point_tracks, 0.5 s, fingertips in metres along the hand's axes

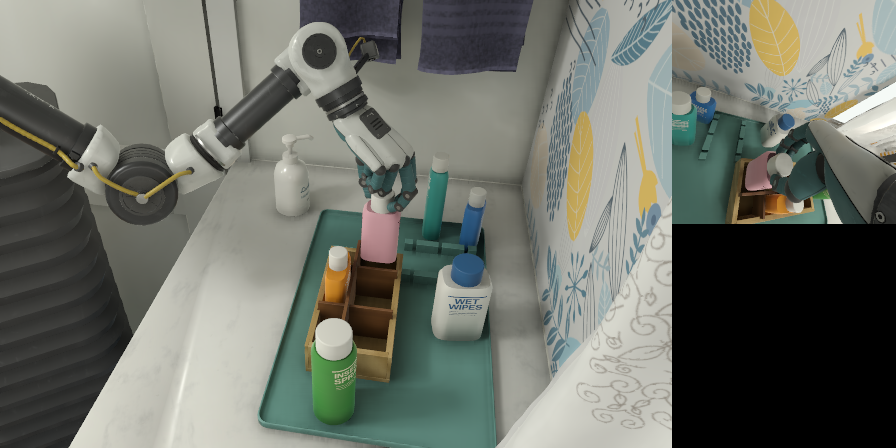R 69 -41 824, -1 77 63, 82 37 -44, 27, tips 15 25 124, 24 67 125, 6 67 125, -10 42 56, -22 42 51. Base. Camera 674, 1 -78 -62
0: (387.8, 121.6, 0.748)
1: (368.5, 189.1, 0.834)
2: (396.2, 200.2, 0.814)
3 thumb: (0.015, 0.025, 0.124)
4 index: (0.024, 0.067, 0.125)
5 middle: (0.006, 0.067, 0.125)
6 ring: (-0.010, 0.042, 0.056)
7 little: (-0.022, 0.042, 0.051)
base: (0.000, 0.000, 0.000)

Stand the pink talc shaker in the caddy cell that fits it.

0: (385.0, 152.4, 0.776)
1: (370.8, 216.4, 0.859)
2: (389.1, 224.2, 0.845)
3 thumb: (0.016, 0.036, 0.122)
4 index: (0.023, 0.063, 0.124)
5 middle: (0.006, 0.062, 0.123)
6 ring: (-0.011, 0.043, 0.056)
7 little: (-0.021, 0.041, 0.051)
